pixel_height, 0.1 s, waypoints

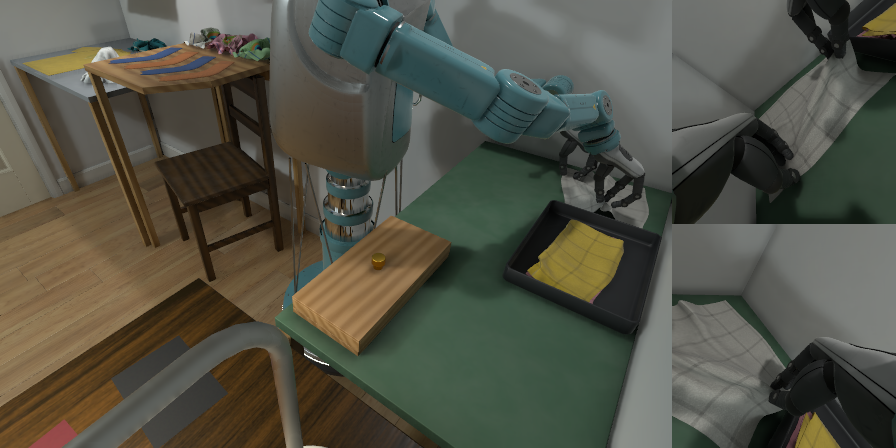R 615 499 753, 0 100 1, 91 0 -42, 5, tips 15 34 124, 21 46 124, 4 63 124. L 633 536 937, -2 100 1, -87 -2 50, 15, tips 15 -31 124, 21 -61 125, 4 -62 125. Base. Camera 552, 0 60 80, 100 1 0

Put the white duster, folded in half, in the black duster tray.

R607198053500500500495t502517494i498489495m500501500 L571170019500500501518t500509500i500490500m501491500 B500500500
